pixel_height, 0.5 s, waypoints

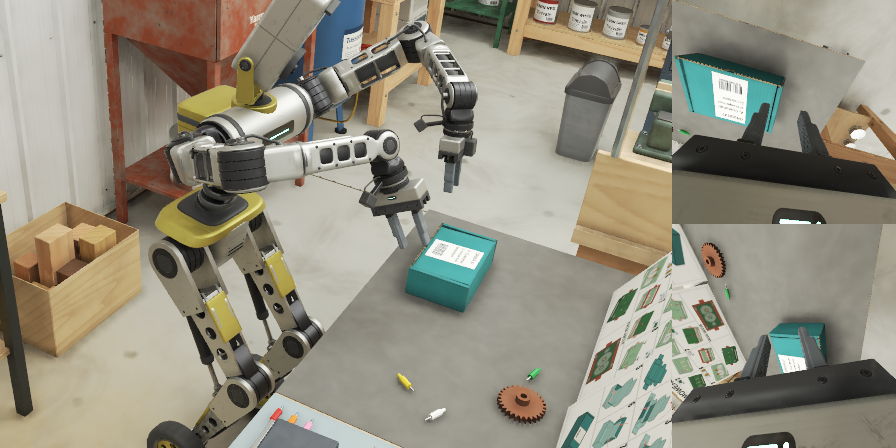R 232 846 1326, 42 88 -20, -80 47 38, 40. L 345 854 1594, 5 99 -14, 42 10 90, 40. Base. Camera 1020, 5 53 85, 100 -9 0

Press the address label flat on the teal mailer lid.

done
